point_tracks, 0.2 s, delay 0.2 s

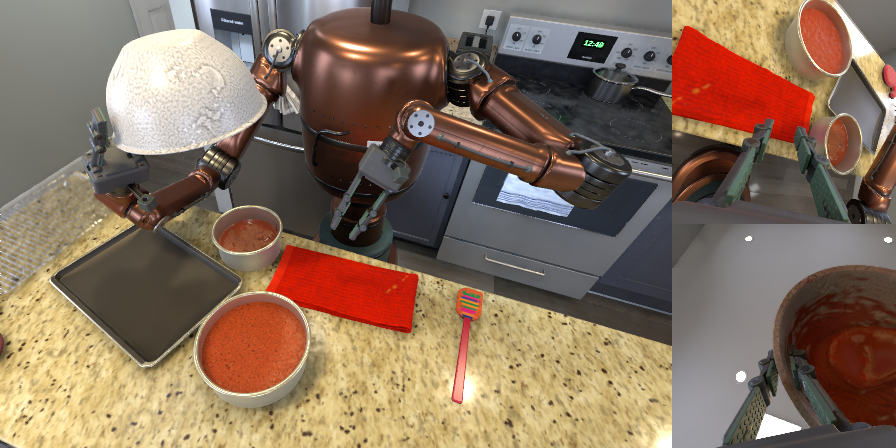R -337 -155 554, 43 -35 -83, 75 -37 54, 18. L 25 2 827, -50 80 34, -86 -49 -14, 37. Camera 712, 4 -72 -70
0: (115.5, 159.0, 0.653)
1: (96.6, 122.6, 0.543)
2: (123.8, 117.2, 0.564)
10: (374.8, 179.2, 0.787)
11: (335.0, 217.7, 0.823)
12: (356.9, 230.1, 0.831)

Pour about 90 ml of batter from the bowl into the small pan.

0: (125.6, 167.0, 0.657)
1: (125.3, 141.7, 0.554)
2: (137.5, 135.6, 0.566)
10: (374.8, 179.1, 0.787)
11: (335.0, 217.6, 0.823)
12: (356.9, 230.0, 0.831)
